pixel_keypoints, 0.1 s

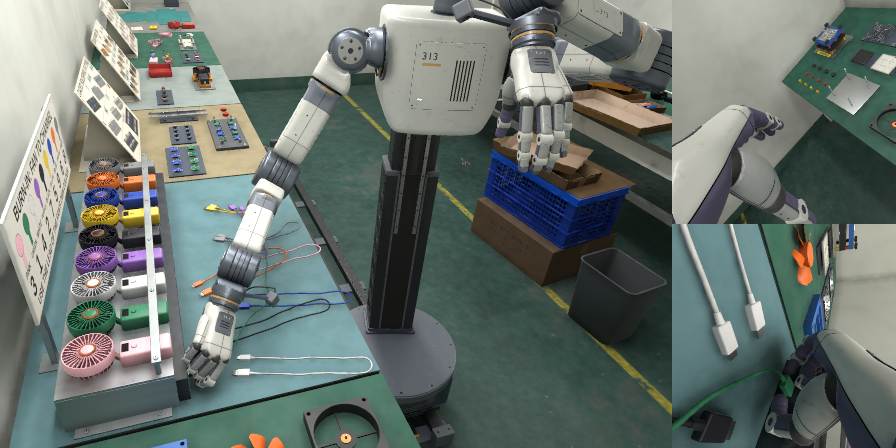R -272 287 974, -64 73 23, 32 53 -79, 14, tips 17 26 106, 17 67 108, 7 43 74, -10 41 70, -21 39 59. L 262 -114 747, -5 84 54, -4 -54 84, 96, tips 15 12 123, 21 -106 124, 4 -106 125, -13 -107 122, -28 -104 102. Base. Camera 791, 5 -84 -54

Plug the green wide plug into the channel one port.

R395655499358708499360729499t500500500i500500500m500500500r500501499l500500500 L697260500 B500500500
